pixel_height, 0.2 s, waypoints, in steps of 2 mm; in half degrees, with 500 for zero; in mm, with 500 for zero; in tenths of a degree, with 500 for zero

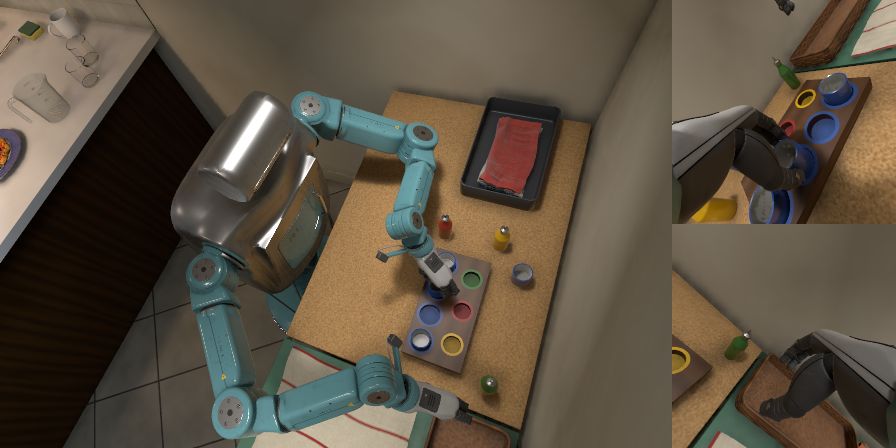R 11 1012 66, 5 100 -2, 93 -5 -37, 64, tips 15 7 124, 21 86 125, 4 86 125. L 30 1115 356, 1 100 -2, -68 2 73, 42, tips 15 -17 124, 21 -73 125, 4 -74 126. Base. Camera 1984, -19 88 44, 98 21 0

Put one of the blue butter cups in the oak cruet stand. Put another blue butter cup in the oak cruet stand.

R440403486500500500501t500500500i500500500m500500500 L436285432500500500485t501486498i500507499m500506498
